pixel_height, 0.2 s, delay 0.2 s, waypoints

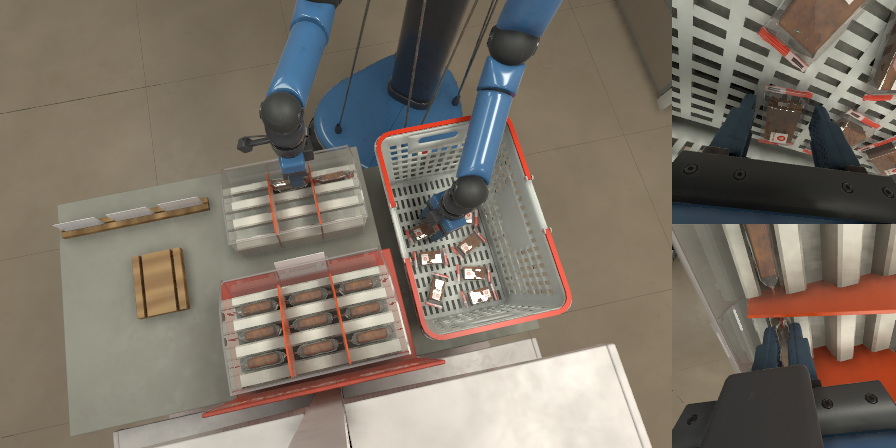R -90 974 376, 4 98 -18, 20 -18 -96, 13. L 248 1177 319, -19 98 -8, 42 0 -91, 56. Base. Camera 1210, 0 96 27, 100 0 0

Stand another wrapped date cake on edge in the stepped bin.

R296180215500501500499 L428227022500500500500 B500500500
